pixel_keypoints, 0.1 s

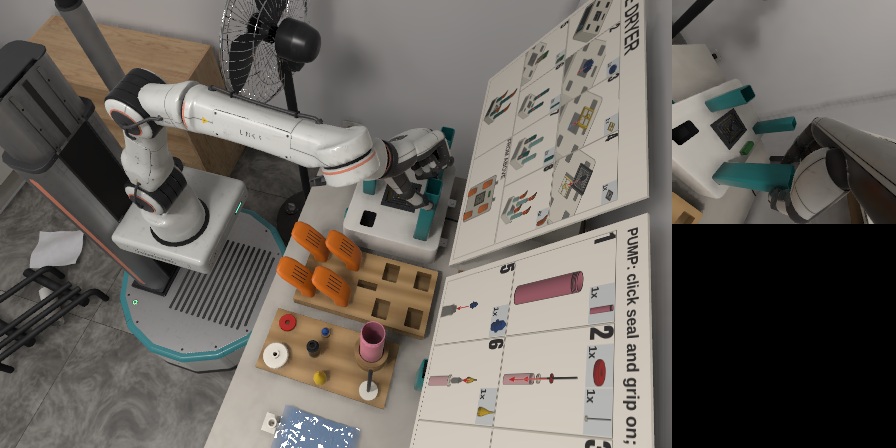R 191 -67 912, 58 56 59, 32 -82 47, 21, tips 21 37 176, 21 94 178, 9 64 89, -14 61 80, -31 59 72. Base. Camera 979, -4 -50 -87

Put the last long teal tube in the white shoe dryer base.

R563394506590459510593445502t504525493i504476492m500500500r499500500l501500500 B500500500
